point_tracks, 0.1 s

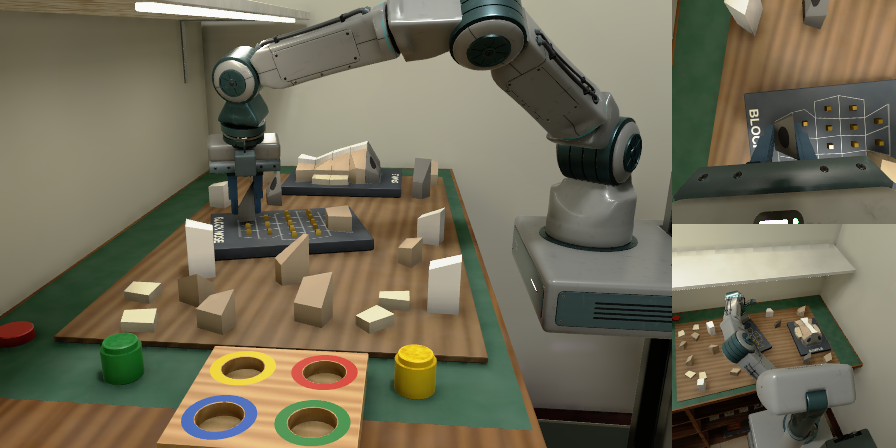R -150 -32 1026, -5 84 54, 98 -5 17, 26. Base. Camera 334, 0 -95 -30
0: (242.7, 138.2, 0.962)
1: (231.1, 204.7, 1.022)
2: (259.0, 203.4, 1.030)
base: (0.000, 0.000, 0.000)

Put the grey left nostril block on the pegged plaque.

0: (242.6, 142.0, 0.964)
1: (238.9, 207.8, 1.027)
2: (251.1, 207.2, 1.030)
